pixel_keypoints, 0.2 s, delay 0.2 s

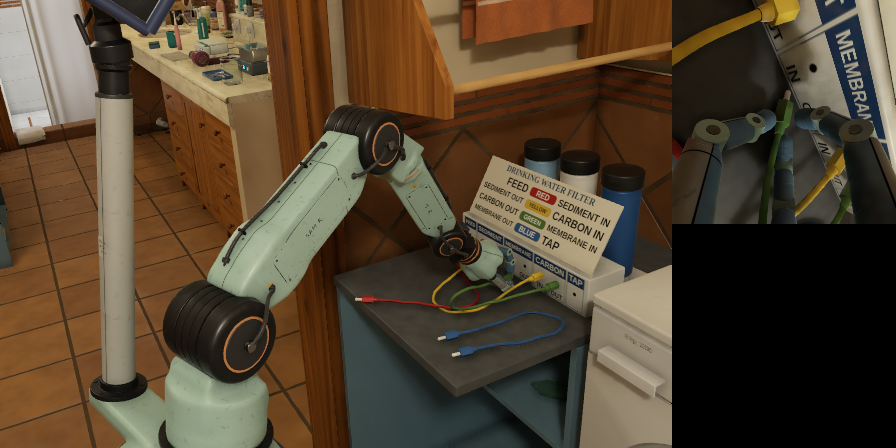R 378 117 1493, 65 39 66, 75 -17 -64, 20, tips 0 -17 147, 17 10 147, -15 8 147. Base. Camera 1487, -7 -91 -41

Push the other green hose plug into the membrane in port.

R638547499659577497672575500t500500500i500500500m500500500
